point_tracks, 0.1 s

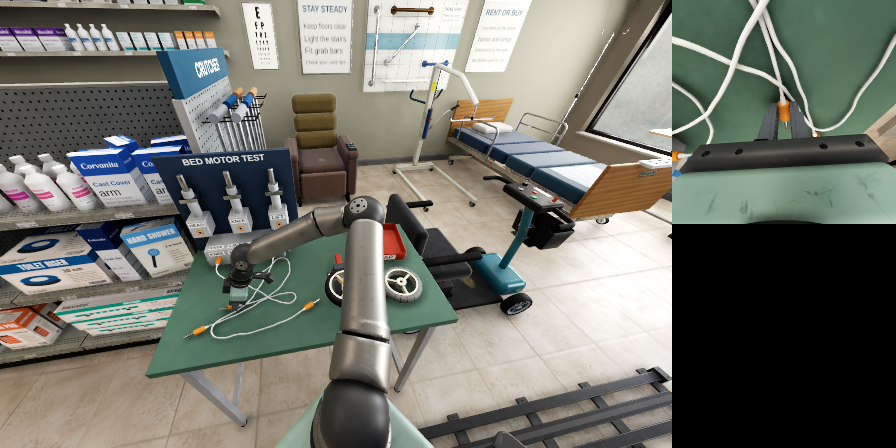R -340 271 763, -35 79 50, 28 60 -75, 14. Base. Camera 705, 0 -78 -62
0: (239.0, 279.7, 0.703)
1: (234.3, 299.1, 0.776)
2: (233.7, 308.0, 0.750)
base: (0.000, 0.000, 0.000)

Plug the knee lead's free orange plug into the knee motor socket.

0: (239.0, 279.9, 0.703)
1: (234.2, 301.0, 0.771)
2: (233.9, 306.2, 0.756)
